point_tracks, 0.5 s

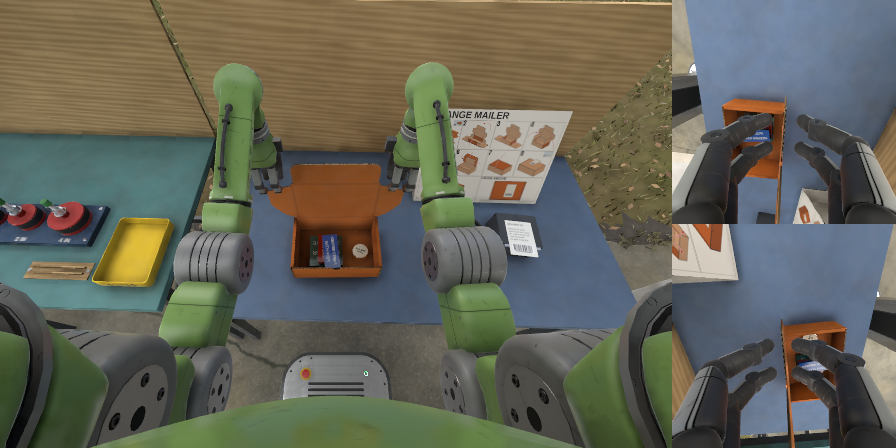R 157 -110 721, -4 53 85, -6 85 -53, 18, tips 18 -18 145, 18 16 144, -18 16 144, -18 -16 144. L -162 -108 719, 4 53 85, -6 -85 53, 26, tips 18 21 146, 18 -21 147, -18 -21 147, -18 21 147. Base. Head 0 60. Camera 1598, 0 -50 -87
0: (409.1, 144.1, 0.619)
1: (396.2, 174.4, 0.731)
2: (397.1, 185.8, 0.711)
3: (0.018, -0.018, 0.145)
4: (0.018, 0.016, 0.144)
5: (-0.018, 0.016, 0.144)
6: (-0.018, -0.016, 0.144)
10: (258.7, 144.7, 0.617)
11: (272.0, 173.9, 0.731)
12: (270.9, 187.7, 0.707)
13: (0.018, 0.021, 0.146)
14: (0.018, -0.021, 0.147)
15: (-0.018, -0.021, 0.147)
16: (-0.018, 0.021, 0.147)
base: (0.000, 0.000, 0.000)
head: (0.000, 1.048)

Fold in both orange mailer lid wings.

0: (402.6, 157.1, 0.656)
1: (391.0, 183.0, 0.770)
2: (392.9, 196.5, 0.746)
3: (0.018, -0.021, 0.147)
4: (0.018, 0.021, 0.147)
5: (-0.018, 0.021, 0.147)
6: (-0.018, -0.021, 0.147)
10: (265.2, 157.8, 0.654)
11: (277.2, 183.7, 0.768)
12: (275.4, 197.2, 0.744)
head: (0.002, 1.047)
